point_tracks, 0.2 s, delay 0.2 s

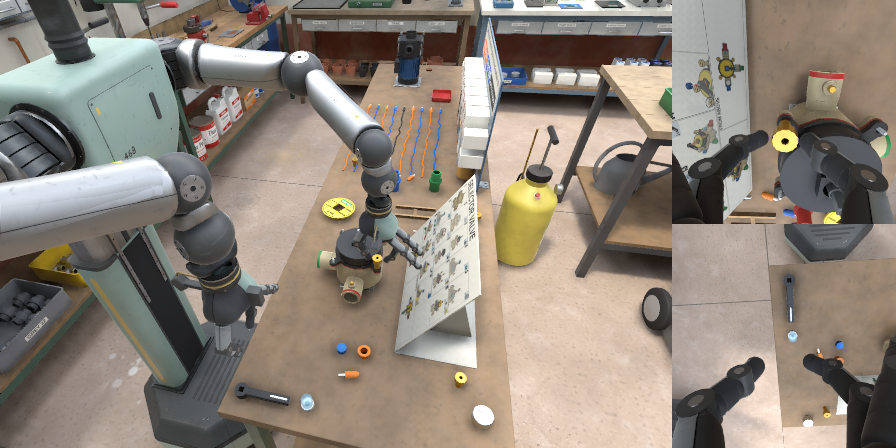R -160 190 657, 6 75 66, 22 -65 73, 36, tips 0 -28 145, 23 99 133, 0 26 147, -23 101 131. L 105 81 963, 6 76 65, -96 -13 23, 29, tips 0 24 145, 23 -102 129, 0 -23 147, -23 -103 129. Base. Camera 857, -5 -76 -65
0: (225.1, 289.0, 0.578)
1: (235.5, 347.8, 0.636)
2: (248.4, 319.7, 0.677)
3: (0.000, -0.028, 0.145)
4: (0.023, 0.099, 0.133)
5: (0.000, 0.026, 0.147)
6: (-0.023, 0.101, 0.131)
10: (377.3, 218.7, 0.885)
11: (367.0, 253.7, 0.969)
12: (386.3, 256.5, 0.957)
13: (0.000, 0.024, 0.145)
14: (0.023, -0.102, 0.129)
15: (0.000, -0.023, 0.147)
16: (-0.023, -0.103, 0.129)
base: (0.000, 0.000, 0.000)

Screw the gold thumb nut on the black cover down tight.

0: (225.2, 288.9, 0.578)
1: (235.6, 347.8, 0.637)
2: (248.4, 319.8, 0.678)
4: (0.023, 0.103, 0.129)
5: (0.000, 0.027, 0.147)
6: (-0.023, 0.103, 0.129)
10: (377.5, 219.3, 0.887)
11: (371.0, 255.6, 0.966)
12: (382.1, 255.2, 0.965)
13: (0.000, 0.013, 0.142)
14: (0.023, -0.098, 0.133)
15: (0.000, -0.005, 0.142)
16: (-0.023, -0.098, 0.133)
